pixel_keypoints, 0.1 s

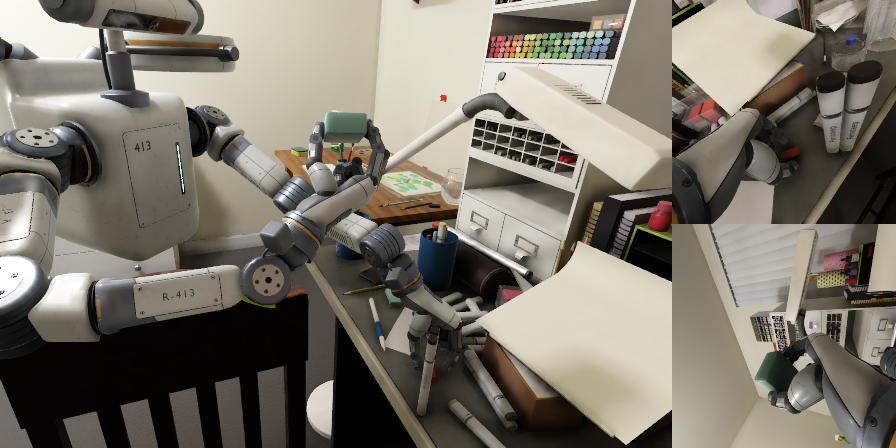R 12 -124 518, -4 -96 29, 99 -1 11, 46, tips 15 15 124, 24 76 125, 6 77 126, -10 42 56, -22 42 51. L 167 240 662, -7 99 15, -99 -8 6, 17, tips 15 -24 125, 15 -69 125, 6 -44 74, -10 -40 66, -22 -39 60. Camera 1247, 3 -92 -39

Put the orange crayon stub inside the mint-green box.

R512488500488361502527362499t502529493i499484497m499485495r500500500l501499500 L603612503585708502604712503t500500500i499500500m500500500r500500500l500500500
